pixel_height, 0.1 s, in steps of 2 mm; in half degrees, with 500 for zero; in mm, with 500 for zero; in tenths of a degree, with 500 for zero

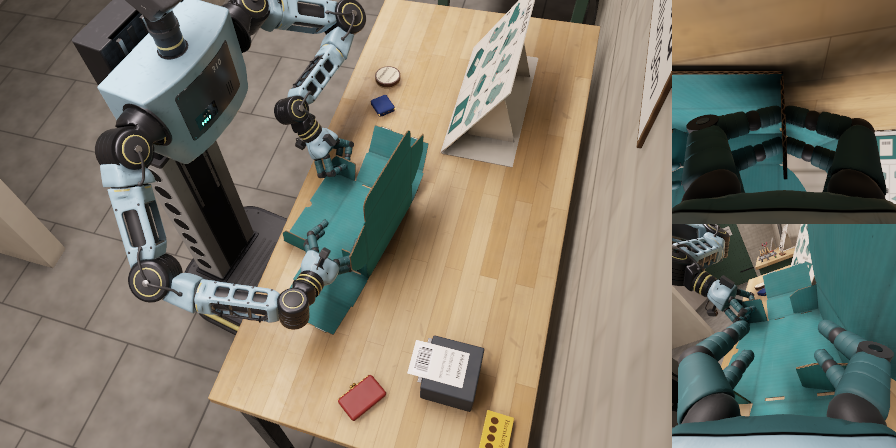R -117 1211 739, 42 20 89, 85 26 -46, 70, tips 19 -43 129, 19 43 129, -19 44 129, -19 -43 129. L -107 1285 994, 53 81 -26, 48 -2 88, 0, tips 19 6 108, 19 -8 107, -19 -7 108, -19 6 108. Base. Camera 2119, -9 84 54, 99 10 0

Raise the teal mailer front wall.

R339239451501500502501t500500499i500500500m500515497r500500499 L347169420513501521500t500493494i500512490m500513489r500487489
